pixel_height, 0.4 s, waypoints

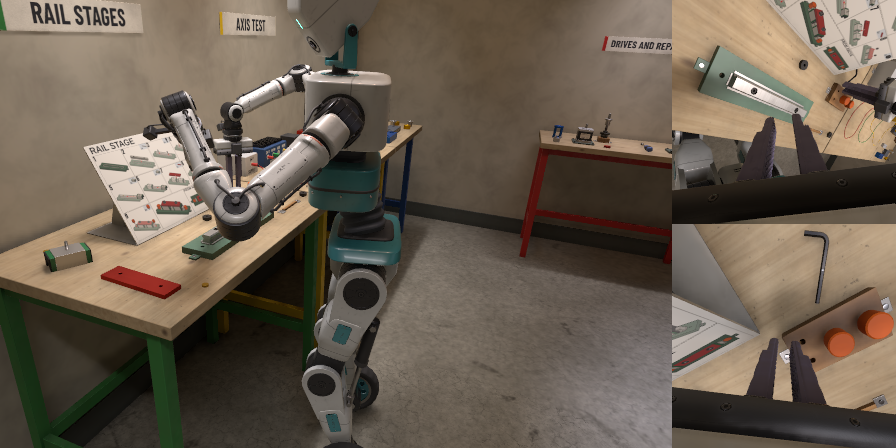R -341 528 1601, 0 100 -1, 86 0 52, 17. L -320 373 1189, 6 79 62, -33 -57 75, 24. Base. Camera 588, 2 38 92, 100 -5 0

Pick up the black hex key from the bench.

R237181047501494500500 L212168223516535529500 B500500500
